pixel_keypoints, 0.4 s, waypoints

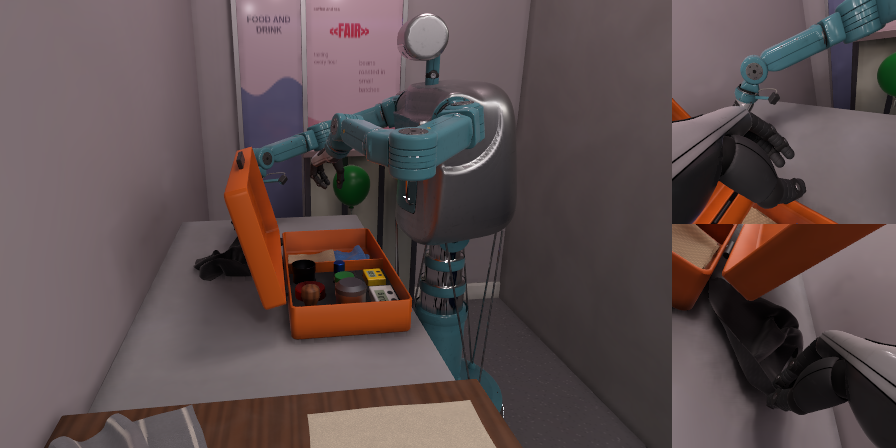R -277 15 1491, -11 94 33, -36 27 -89, 0, tips 15 39 126, 21 51 126, 4 48 126. L -10 -113 1383, 23 75 63, 85 17 -50, 27, tips 15 -26 124, 21 -68 126, 4 -68 125. Base. Camera 1340, 0 -95 -31

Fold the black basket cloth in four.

R411433521410486526407489526t502516495i499491497m501494497 L485384500502440502490436499t500500500i500500500m500500500
